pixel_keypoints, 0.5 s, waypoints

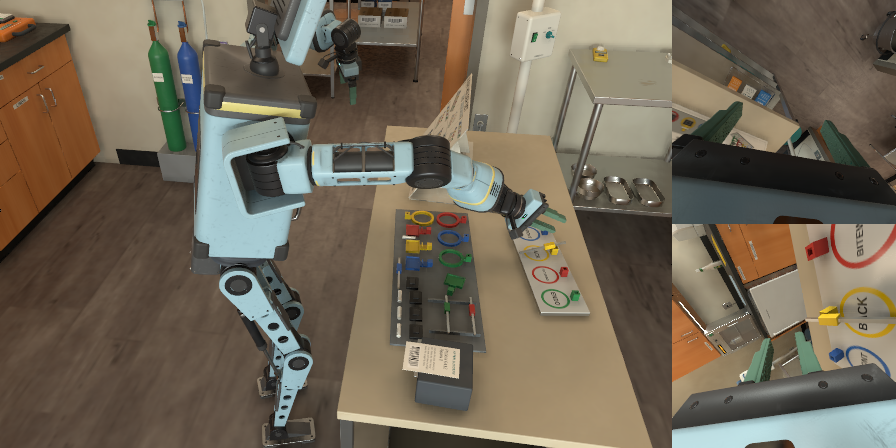R 580 -1 1438, 91 33 26, -41 64 65, 32. L 40 -448 1825, 4 63 77, -26 -74 62, 110. Base. Camera 992, -1 -80 -60

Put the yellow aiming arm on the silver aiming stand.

R682472498719489519711516490 L510253500 B500500500
